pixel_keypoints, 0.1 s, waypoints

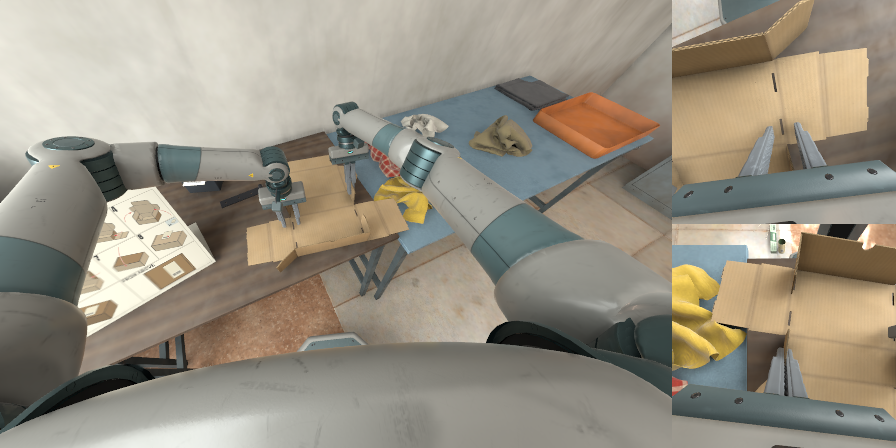R 57 -128 846, 10 81 58, -97 21 -13, 2. L -157 -8 781, 0 54 84, -97 20 -13, 38. Base. Head -6 57. Camera 678, 0 -54 -84

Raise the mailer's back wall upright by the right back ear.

R515406465516448488513449489 L448463500 B500500500 E496498
